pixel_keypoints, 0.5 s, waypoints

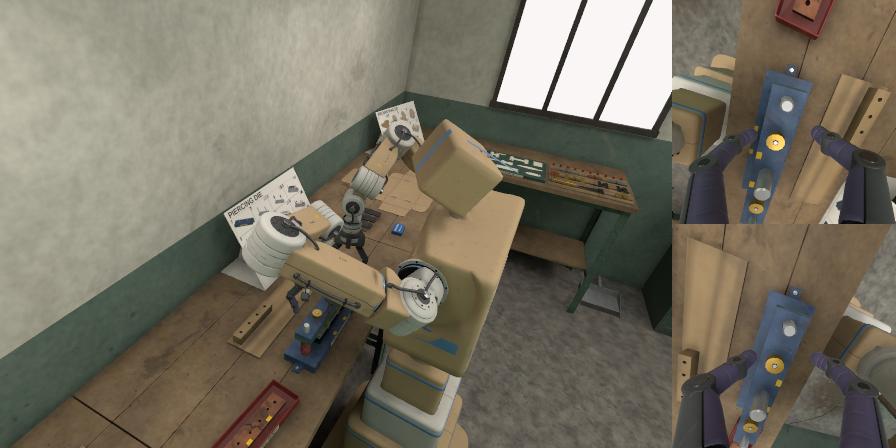R 32 139 1212, -8 85 51, 99 15 -8, 61, tips 0 -39 145, 0 39 146. L -68 237 1048, -7 83 55, -99 -14 8, 61, tips 0 39 146, 0 -39 146. Base. Camera 938, 7 -83 -55

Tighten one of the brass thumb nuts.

R508530489492578480515578495t500500500 L482576531463625520496623538t500500500i500499500 B500500500
